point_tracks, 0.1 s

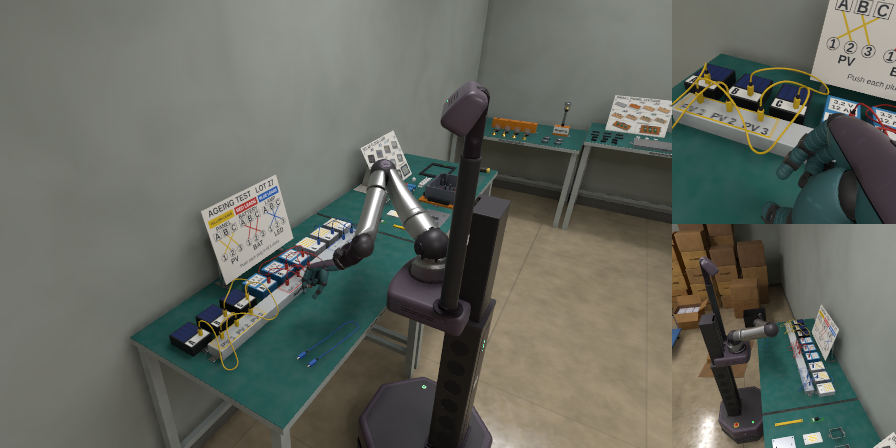R -86 228 1453, -33 94 6, -85 -32 43, 12, tips 15 28 125, 15 66 125, 6 44 74, -10 40 66, -22 39 60. Base. Camera 1040, 0 -88 -47
0: (321.1, 257.7, 1.446)
1: (313.3, 293.4, 1.446)
2: (305.3, 289.6, 1.460)
3: (0.015, 0.028, 0.125)
4: (0.015, 0.066, 0.125)
5: (0.006, 0.044, 0.074)
6: (-0.010, 0.040, 0.066)
7: (-0.022, 0.039, 0.060)
base: (0.000, 0.000, 0.000)

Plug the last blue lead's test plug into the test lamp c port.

0: (326.8, 276.4, 1.394)
1: (315.9, 313.1, 1.388)
2: (308.4, 308.6, 1.406)
3: (0.015, 0.027, 0.124)
7: (-0.021, 0.039, 0.060)
